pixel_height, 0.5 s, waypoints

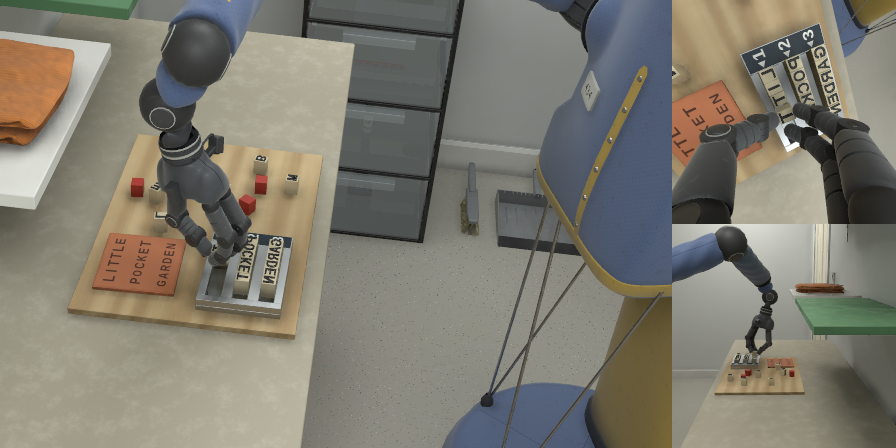R -93 1070 1323, 25 97 4, 84 -20 -51, 10, tips 0 -17 176, 15 20 178, -15 11 176. Base. Camera 1148, 5 61 79, 100 -9 0

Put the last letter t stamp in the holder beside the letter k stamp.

R211252065500500503490t500505498i500490497m500501500 B500500500
